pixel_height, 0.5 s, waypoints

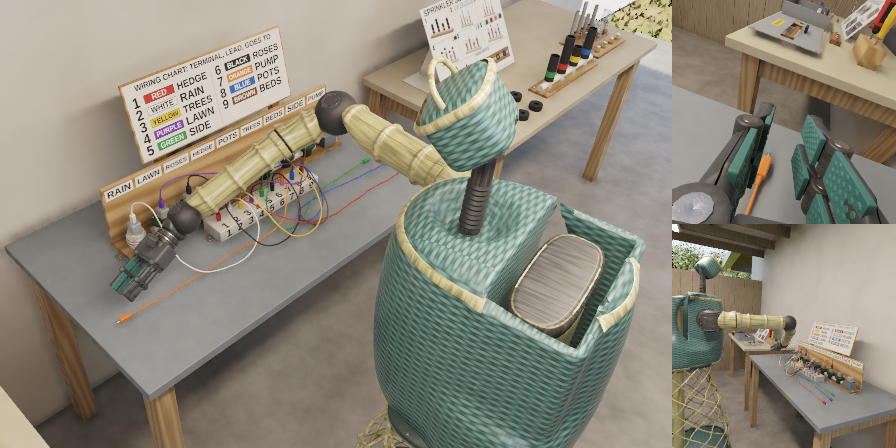R -465 1262 1191, -55 40 -73, -80 -1 60, 28. Base. Camera 1355, 3 65 76, 100 -5 0

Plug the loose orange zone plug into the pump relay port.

R127307033491513507500 B500500500
